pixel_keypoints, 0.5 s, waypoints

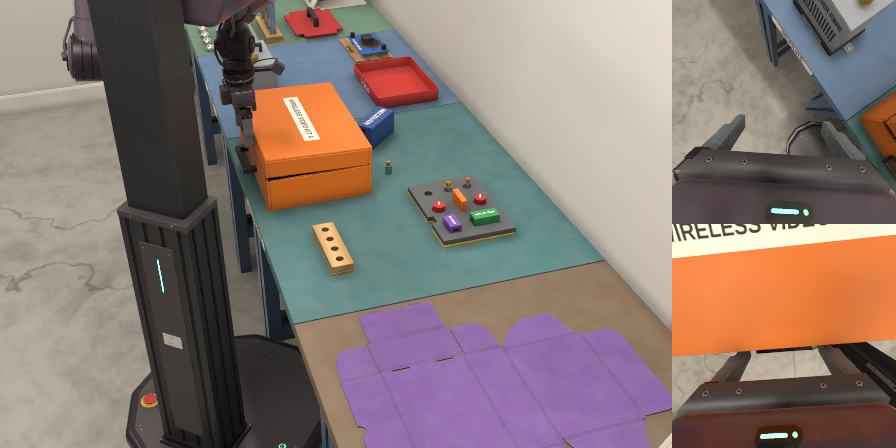R -206 -209 1913, 3 82 56, 27 54 -80, 98. L -450 -390 2091, 17 60 78, 91 21 -36, 110. Base. Camera 1817, -3 -82 -57

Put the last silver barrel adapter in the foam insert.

R402262487 L300206500340268500296257500 B500500500
